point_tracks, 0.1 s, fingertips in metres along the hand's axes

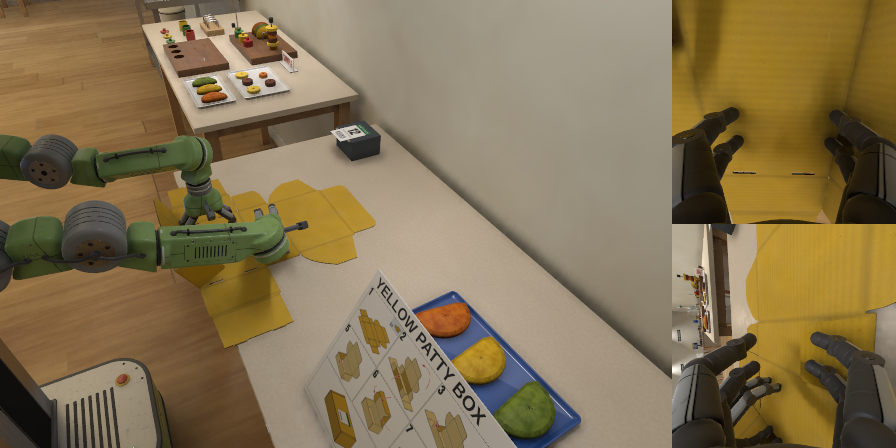R -164 16 1168, -9 -7 99, 29 95 9, 60, tips 18 -38 147, 18 38 146, -18 33 146, -18 -38 146. L -334 30 1204, 0 77 64, -89 29 -34, 101, tips 18 58 147, 18 -58 146, -18 -57 146, -18 59 147. Base. Camera 1618, 0 -76 -65
0: (269.2, 233.3, 1.049)
1: (267.3, 214.3, 1.165)
2: (276.5, 243.6, 1.172)
3 thumb: (0.018, -0.038, 0.147)
4 index: (0.018, 0.038, 0.146)
5 middle: (-0.018, 0.033, 0.146)
6 ring: (-0.018, -0.038, 0.146)
10: (201.4, 198.2, 1.127)
11: (187.3, 241.1, 1.184)
12: (231.9, 227.7, 1.225)
13 thumb: (0.018, 0.058, 0.147)
14 index: (0.018, -0.058, 0.146)
15 middle: (-0.018, -0.057, 0.146)
16 ring: (-0.018, 0.059, 0.147)
base: (0.000, 0.000, 0.000)

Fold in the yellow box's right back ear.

0: (269.3, 234.5, 1.053)
1: (267.4, 215.4, 1.168)
2: (276.6, 244.5, 1.176)
3 thumb: (0.018, -0.037, 0.146)
5 middle: (-0.018, 0.038, 0.147)
10: (202.0, 201.8, 1.136)
11: (187.1, 244.3, 1.190)
12: (231.8, 231.6, 1.233)
13 thumb: (0.018, 0.059, 0.147)
15 middle: (-0.018, -0.061, 0.147)
16 ring: (-0.018, 0.058, 0.147)
